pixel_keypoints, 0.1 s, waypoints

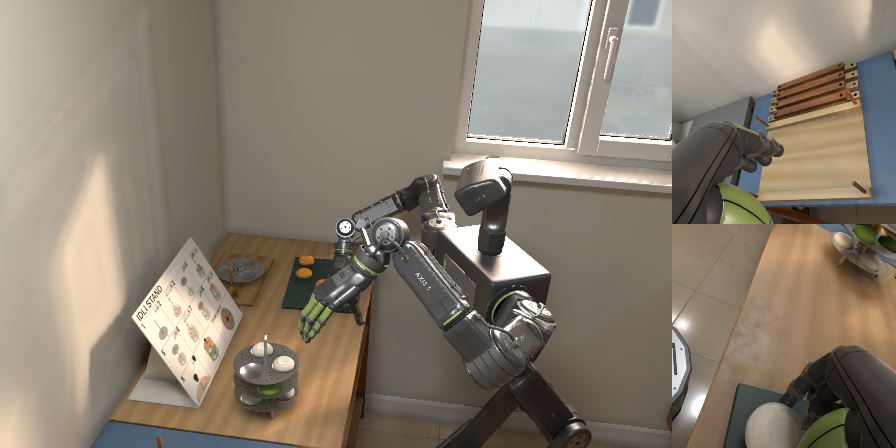R 36 237 2115, 14 91 39, -35 41 -84, 31, tips 15 14 124, 15 76 125, 6 44 70, -10 40 61, -21 39 56. L -7 201 1312, -3 89 45, 94 -12 30, 96, tips 15 12 123, 21 -106 124, 4 -106 125, -13 -107 122, -28 -104 102. Base. Camera 1194, 3 -89 -45

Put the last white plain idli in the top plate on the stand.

R505559500512604497509613503t500506499i500494499m500500498r500501499l500501499 L497573499522642499468657499 B500500500
